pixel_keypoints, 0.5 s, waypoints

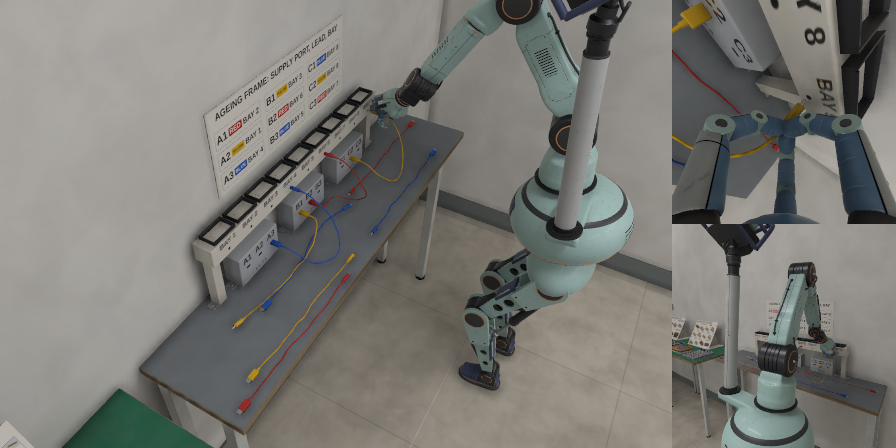R 142 -352 1826, -39 16 91, 13 -97 22, 0, tips 0 -8 133, 6 3 130, -6 7 134. Base. Camera 1178, 0 -72 -69

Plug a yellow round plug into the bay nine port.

R556314503538338503539329503t500511492i490495492m515487485 B500500500
